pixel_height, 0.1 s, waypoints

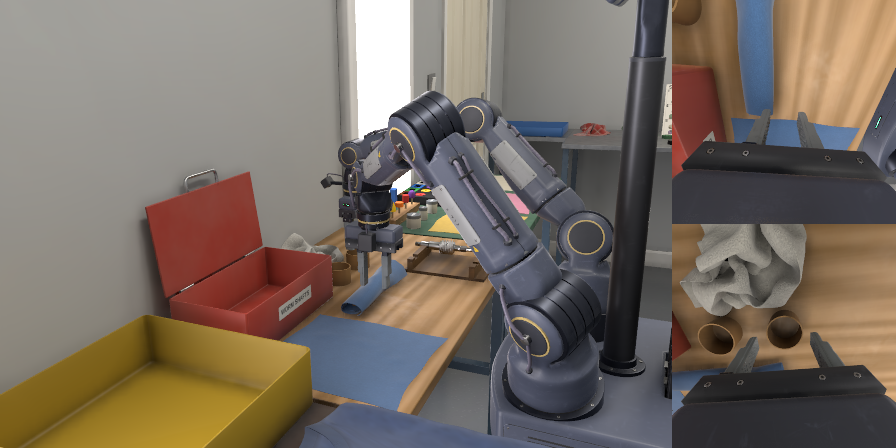R 37 488 1517, 0 100 0, 46 0 89, 74. L 64 483 1221, 0 100 0, 89 0 -46, 38. Camera 560, -1 28 96, 100 4 0

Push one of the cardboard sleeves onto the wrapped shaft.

R357240069500499500500 L374280077500500500500
